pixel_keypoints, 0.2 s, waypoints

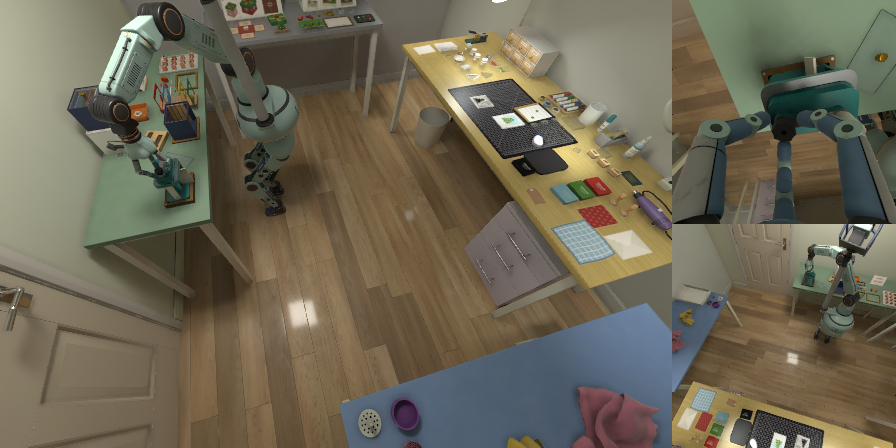R -662 -202 1004, -1 52 85, 45 -76 47, 36, tips 0 -26 146, 23 13 147, -22 13 146. Base. Camera 1760, 1 -51 -86

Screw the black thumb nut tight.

R303381500318423503327411497t500502500i498499500m501499500 B500500500
